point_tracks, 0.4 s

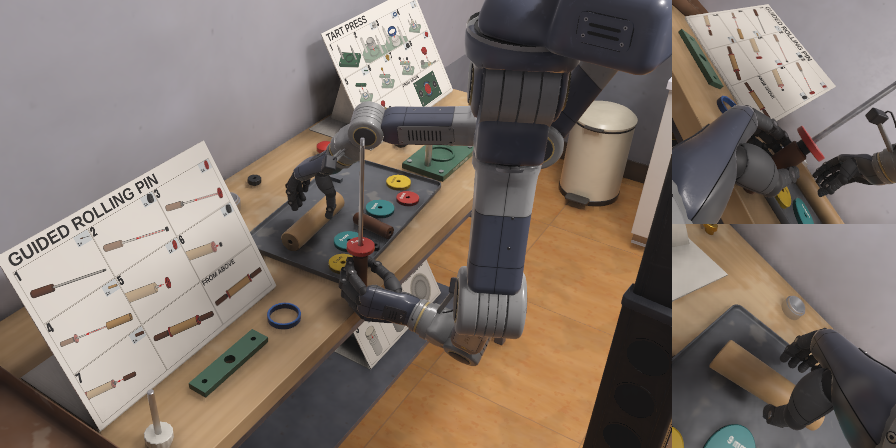R -48 -32 1542, 1 83 56, -89 -26 39, 60, tips 15 10 124, 21 85 126, 4 84 125, -12 85 122, -27 87 109. L 43 73 1373, -39 -63 67, 91 -14 40, 20, tips 15 -28 124, 21 -64 126, 4 -62 125, -12 -61 121, -28 -59 108. Base. Camera 904, 0 -82 -57
0: (310.0, 155.5, 1.475)
1: (328.8, 212.2, 1.527)
2: (294.4, 202.3, 1.558)
3: (0.015, 0.010, 0.124)
4: (0.021, 0.085, 0.126)
5: (0.004, 0.084, 0.125)
6: (-0.012, 0.085, 0.122)
7: (-0.027, 0.087, 0.109)
10: (387.8, 310.0, 1.293)
11: (368.4, 261.3, 1.381)
12: (348.6, 264.9, 1.365)
13: (0.015, -0.028, 0.124)
14: (0.021, -0.064, 0.126)
15: (0.004, -0.062, 0.125)
16: (-0.012, -0.061, 0.121)
17: (-0.028, -0.059, 0.108)
base: (0.000, 0.000, 0.000)

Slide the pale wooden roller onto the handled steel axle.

0: (310.0, 168.5, 1.490)
1: (328.5, 224.2, 1.542)
2: (294.4, 214.2, 1.573)
3: (0.015, 0.009, 0.124)
6: (-0.013, 0.085, 0.122)
10: (387.3, 312.0, 1.293)
11: (364.3, 264.6, 1.379)
12: (351.8, 266.9, 1.369)
13: (0.011, -0.058, 0.112)
14: (0.020, -0.046, 0.120)
15: (0.005, -0.056, 0.122)
16: (-0.012, -0.056, 0.119)
17: (-0.027, -0.057, 0.107)
